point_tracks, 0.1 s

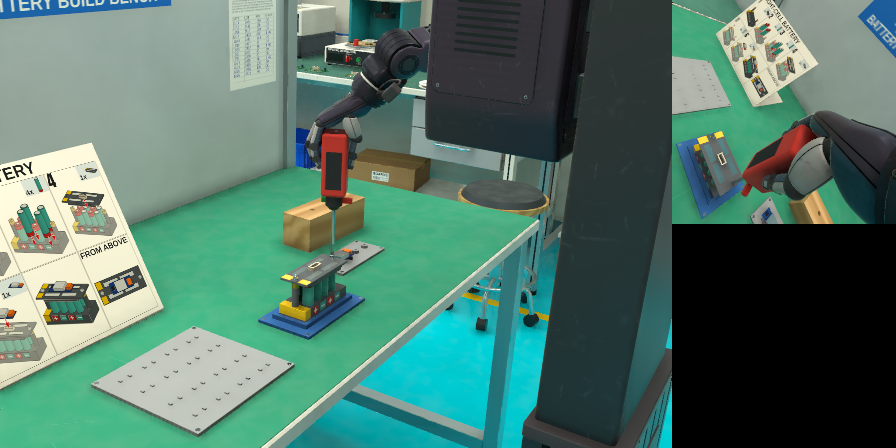R -2 -102 1272, -2 93 36, -99 -6 9, 35, tips 14 15 104, 19 63 105, 5 63 105, -10 63 102, -23 59 92. Base. Camera 605, 3 -94 -35
0: (335.3, 87.9, 1.229)
1: (350.6, 161.5, 1.269)
2: (317.0, 159.9, 1.274)
3: (0.014, 0.015, 0.104)
4: (0.019, 0.063, 0.105)
5: (0.005, 0.063, 0.105)
6: (-0.010, 0.063, 0.102)
7: (-0.023, 0.059, 0.092)
base: (0.000, 0.000, 0.000)

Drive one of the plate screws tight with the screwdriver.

0: (335.8, 91.0, 1.232)
1: (346.4, 164.2, 1.272)
2: (321.9, 162.9, 1.276)
3: (0.018, 0.062, 0.081)
4: (0.017, 0.035, 0.094)
5: (0.003, 0.048, 0.100)
6: (-0.009, 0.056, 0.100)
